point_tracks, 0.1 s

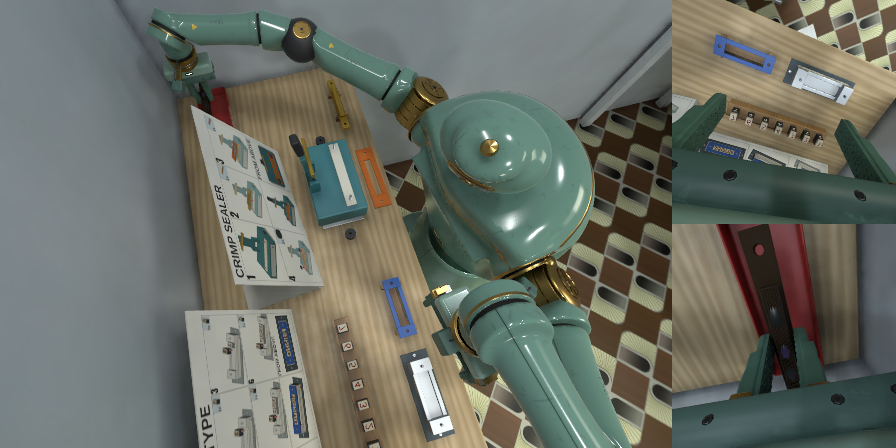R -362 -348 963, 2 36 93, -97 24 -7, 22. L 182 183 568, 2 37 93, 39 85 -35, 110. Base. Camera 876, -2 -37 -93
0: (184.5, 61.5, 0.851)
1: (210.5, 94.4, 0.964)
2: (195.4, 97.7, 0.961)
10: (472.9, 329.2, 0.457)
11: (468.0, 376.1, 0.546)
12: (428.0, 298.4, 0.591)
base: (0.000, 0.000, 0.000)

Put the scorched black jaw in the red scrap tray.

0: (184.9, 61.5, 0.851)
1: (206.9, 95.2, 0.963)
2: (199.6, 96.8, 0.962)
10: (473.6, 329.3, 0.457)
11: (468.5, 376.2, 0.546)
12: (428.5, 298.5, 0.591)
